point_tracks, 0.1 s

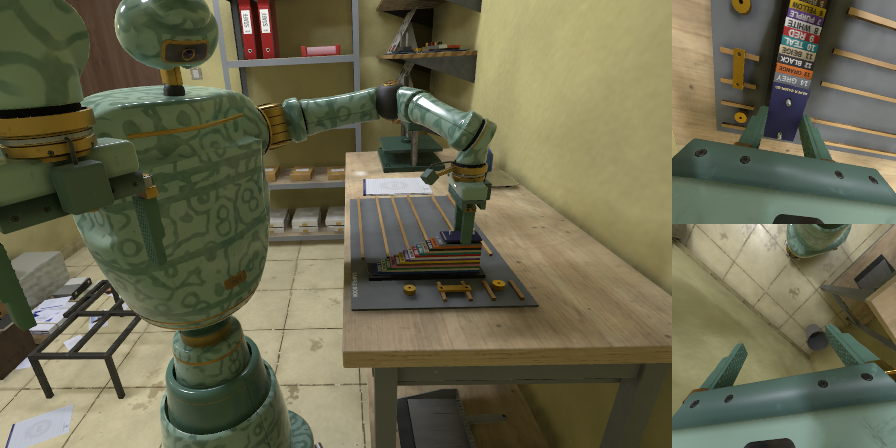R -223 51 362, 5 92 40, 56 -35 75, 110. L 272 17 834, 4 91 41, 3 -41 91, 44. Base. Camera 463, -5 -92 -40
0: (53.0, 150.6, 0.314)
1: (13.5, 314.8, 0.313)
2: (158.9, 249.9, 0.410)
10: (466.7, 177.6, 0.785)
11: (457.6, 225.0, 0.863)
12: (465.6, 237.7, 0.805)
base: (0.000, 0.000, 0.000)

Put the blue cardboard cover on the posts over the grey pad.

10: (466.8, 179.2, 0.787)
11: (458.2, 227.3, 0.860)
12: (465.1, 238.2, 0.810)
